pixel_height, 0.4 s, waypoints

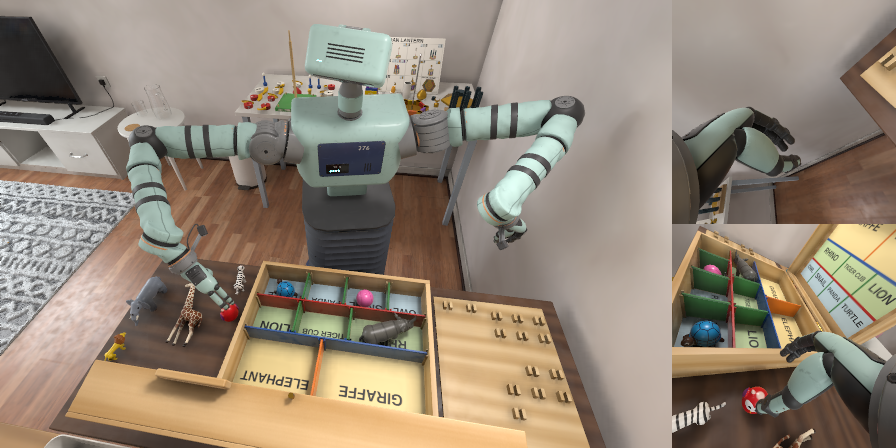R -302 694 435, 17 97 17, 63 3 -78, 66, tips 12 0 105, 20 78 106, 5 78 105. L 454 657 578, -5 97 25, -98 0 -19, 15, tips 13 -25 104, 20 -53 105, 5 -53 105. Base. Camera 818, -1 71 70, 100 1 0

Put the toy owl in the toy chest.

R226306046497486497499t500501500i500499500m500499500 L501238160500500500501t500500500i500499500m500500500 B500500500
